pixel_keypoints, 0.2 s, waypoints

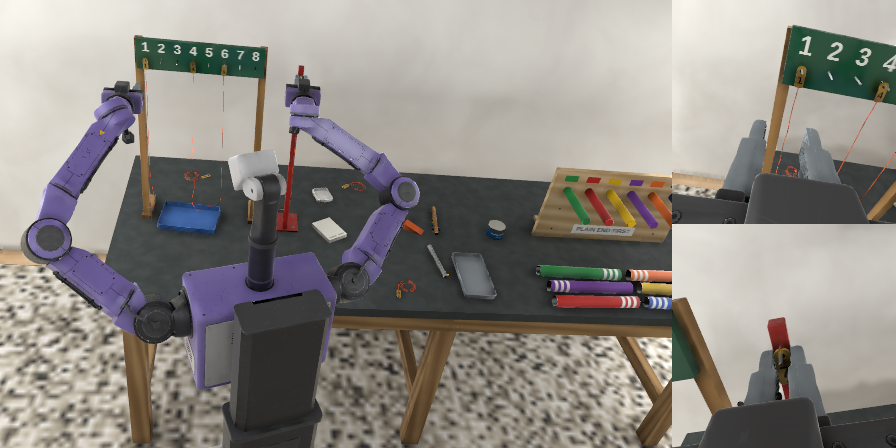R -100 -411 1924, -8 -61 79, 99 5 15, 13. L -545 -357 1761, -10 -50 86, 99 5 15, 32. Base. Camera 2199, 13 -79 -60

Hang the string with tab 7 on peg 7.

R466316497461286497468288496 L286320500 B500500500
